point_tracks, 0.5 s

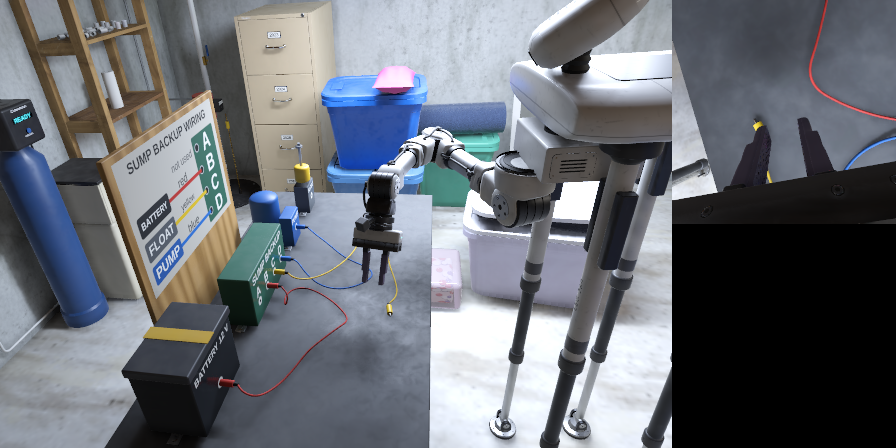R 90 131 1120, -10 99 7, -94 -12 32, 30. Base. Camera 776, -7 -86 -51
0: (377.7, 228.1, 1.112)
1: (382.4, 279.2, 1.112)
2: (362.5, 276.0, 1.128)
base: (0.000, 0.000, 0.000)

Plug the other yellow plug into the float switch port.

0: (385.6, 241.7, 1.113)
1: (398.1, 291.0, 1.118)
2: (377.4, 291.8, 1.120)
